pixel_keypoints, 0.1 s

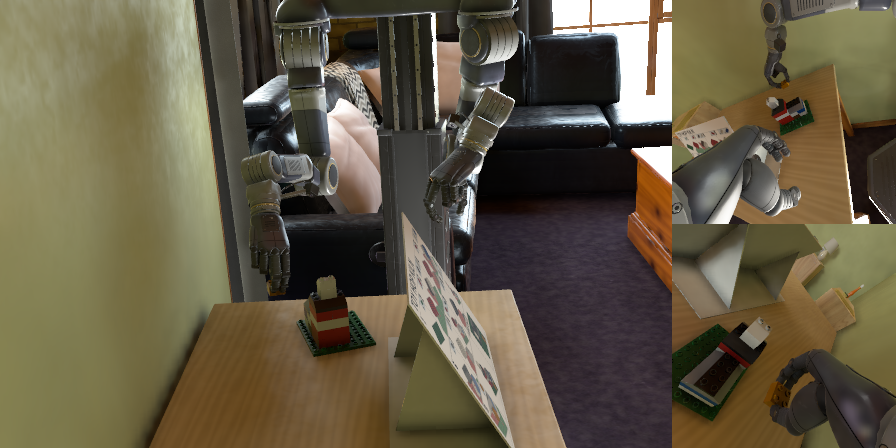R -120 118 1714, -4 96 29, 24 29 -93, 25, tips 15 26 124, 24 66 125, 6 66 125, -10 41 57, -22 41 52. L 235 -24 1793, 8 94 32, 86 -23 45, 44, tips 15 -17 124, 24 -76 125, 6 -76 125, -10 -40 66, -21 -39 60. Base. Camera 777, -8 -94 -32

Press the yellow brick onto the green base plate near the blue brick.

R463490516460570512463578521t503533488i498484495m499484493r500500500l500500500 L608399500621478499599487501t500500500r500500500l501500499 B500500500
